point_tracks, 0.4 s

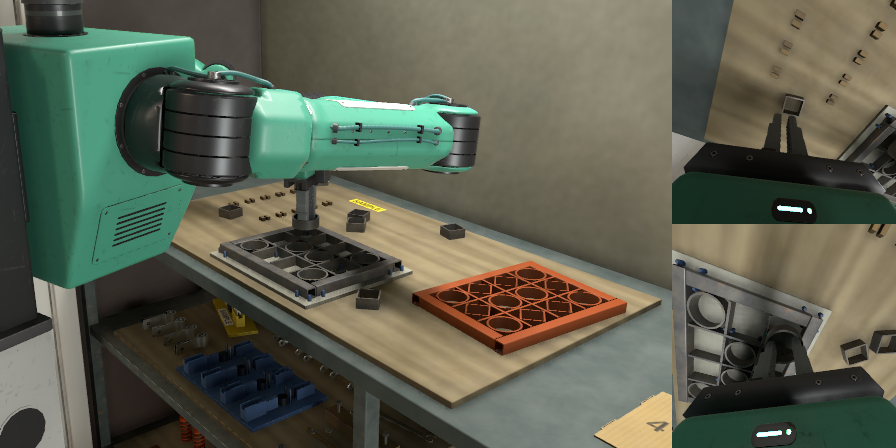R -58 -13 1538, -1 95 32, 36 -30 89, 24. L -246 -109 1703, 0 94 33, 81 20 -55, 9. Base. Camera 1422, 1 -94 -33
0: (305.3, 157.0, 1.499)
1: (301.2, 219.5, 1.518)
2: (309.8, 213.0, 1.557)
10: (219.6, 118.7, 1.663)
11: (227.0, 174.1, 1.695)
12: (217.3, 171.9, 1.711)
base: (0.000, 0.000, 0.000)

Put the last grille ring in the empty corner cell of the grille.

0: (305.5, 157.8, 1.499)
1: (300.9, 220.6, 1.517)
2: (310.1, 213.6, 1.559)
10: (219.7, 118.7, 1.662)
11: (227.1, 174.1, 1.694)
12: (217.2, 171.9, 1.711)
